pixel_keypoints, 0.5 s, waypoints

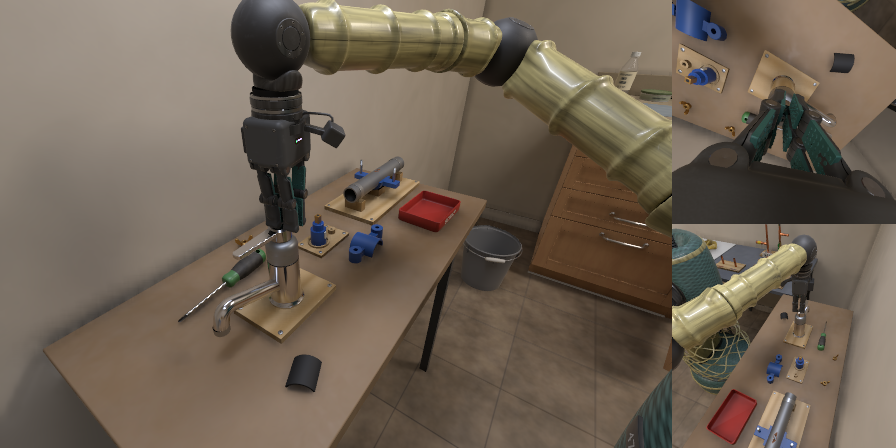R -75 -13 483, -1 85 52, -38 48 -79, 9. Camera 1199, 0 -86 -52

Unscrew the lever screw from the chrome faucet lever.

R443367501456475514442496488
